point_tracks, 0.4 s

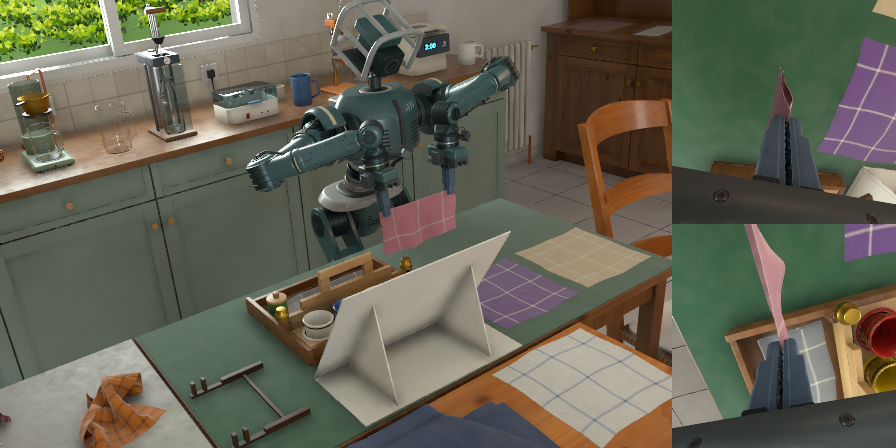R 127 -33 1794, 19 91 36, 52 21 -83, 2. L 308 -94 1892, 9 95 31, 53 21 -82, 2. Base. Camera 901, -9 -91 -41
0: (376.1, 166.4, 1.750)
1: (381.7, 209.3, 1.803)
2: (386.6, 211.0, 1.785)
10: (446.2, 145.2, 1.855)
11: (450.9, 189.1, 1.883)
12: (445.5, 187.7, 1.901)
base: (0.000, 0.000, 0.000)

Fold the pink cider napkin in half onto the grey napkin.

0: (374.7, 166.7, 1.750)
1: (380.4, 210.0, 1.800)
2: (384.9, 211.4, 1.783)
10: (445.6, 145.2, 1.853)
11: (450.1, 189.2, 1.881)
12: (445.2, 187.9, 1.898)
